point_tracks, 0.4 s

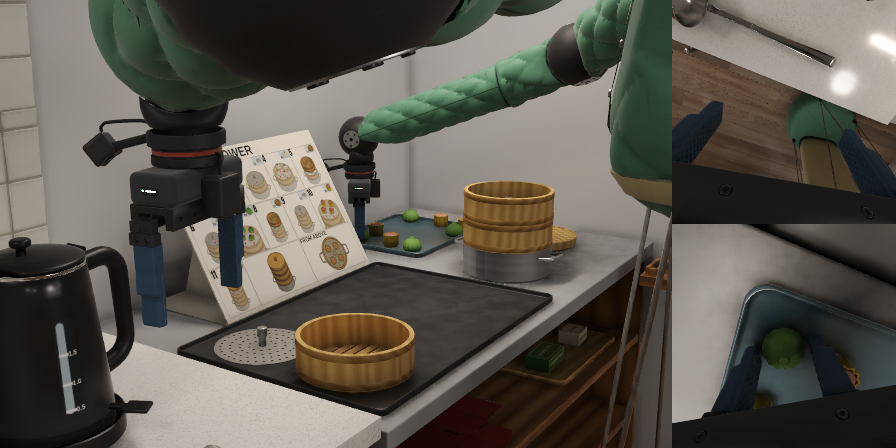R 53 14 1991, 2 97 24, 5 -24 97, 46. L -130 63 836, 2 97 24, 45 -22 86, 110. Base. Camera 529, -1 -97 -25
0: (358.5, 176.1, 1.962)
1: (358.7, 233.3, 1.959)
2: (359.3, 225.9, 2.023)
10: (186.9, 163.4, 0.806)
11: (232.8, 272.1, 0.892)
12: (150.1, 313.0, 0.780)
base: (0.000, 0.000, 0.000)

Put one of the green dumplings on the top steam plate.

0: (358.6, 179.4, 1.963)
1: (358.8, 236.6, 1.961)
2: (359.4, 229.0, 2.024)
10: (186.8, 163.5, 0.806)
11: (232.7, 272.2, 0.892)
12: (149.9, 313.1, 0.779)
